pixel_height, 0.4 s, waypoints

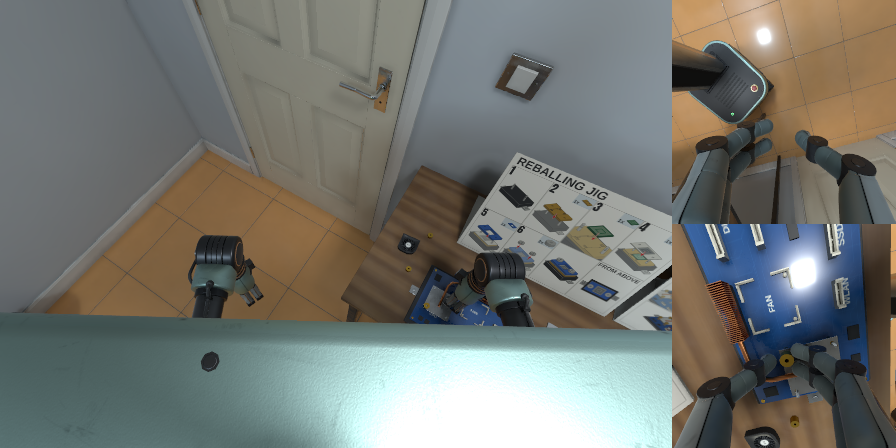R 316 822 185, 0 100 0, -70 0 -72, 16, tips 0 -17 145, 12 16 147, -12 16 147. L -225 790 199, -3 100 -3, -62 1 78, 24, tips 0 21 145, 12 -20 147, -12 -20 146. Base. Camera 872, 0 90 44, 100 0 0

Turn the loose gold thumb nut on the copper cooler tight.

R455296048500438500501t500500500i500500500m500500500 L247287082500500500501t500500500i500500500m500500500
